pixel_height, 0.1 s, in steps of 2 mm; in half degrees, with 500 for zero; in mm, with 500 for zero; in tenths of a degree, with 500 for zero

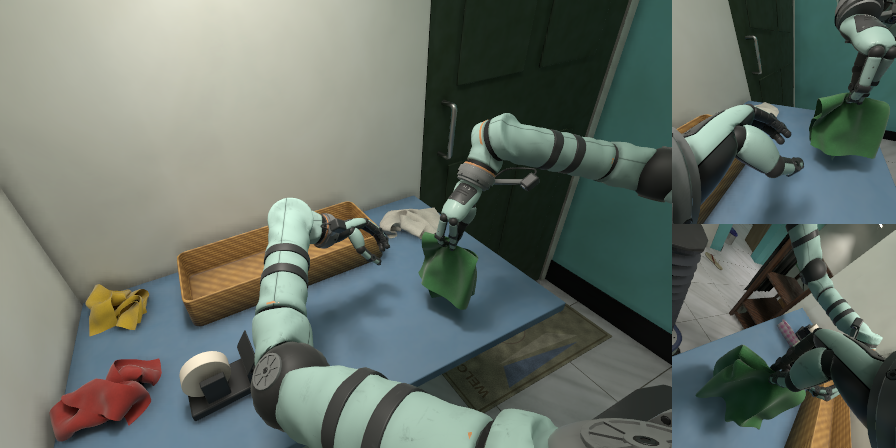R 182 416 528, -8 100 1, -78 -6 -62, 0, tips 13 30 105, 19 40 105, 4 41 105. L 52 450 556, 64 73 -22, -40 7 -92, 32, tips 12 -17 104, 18 -61 105, 3 -62 105. Base. Camera 1370, -5 56 83, 100 8 0

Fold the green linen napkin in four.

R444247469494513501500t502524490i497487494m501493496 L378252460502499506501t500500500i500500500m500500500 B500500500
